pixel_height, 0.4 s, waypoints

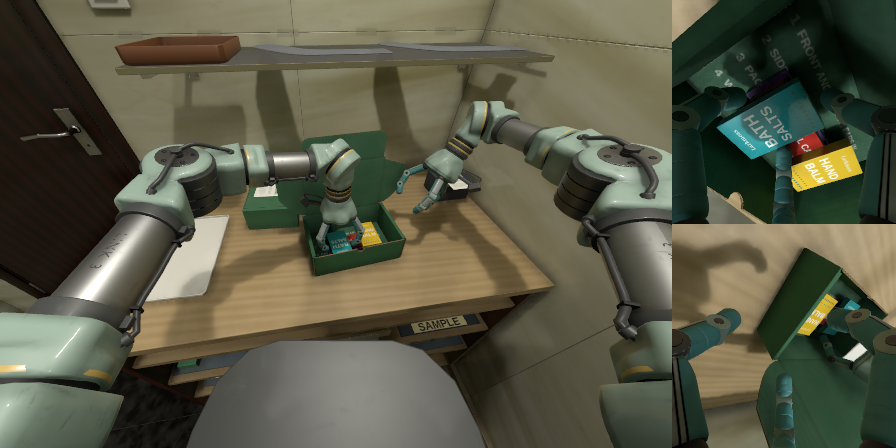R 219 389 504, -49 86 -15, -82 -52 -25, 86, tips 0 -51 146, 44 26 146, -44 25 146. L 5 473 442, 0 100 0, -25 0 97, 76, tips 0 45 147, 40 -23 147, -40 -23 147. Base. Head 0 43. Camera 518, 0 69 73, 100 0 0

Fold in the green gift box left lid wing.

R414200129500500500501t500500499i500500500m500500500 L337236052500500500510t500505500i504498500m496497500 B500500500
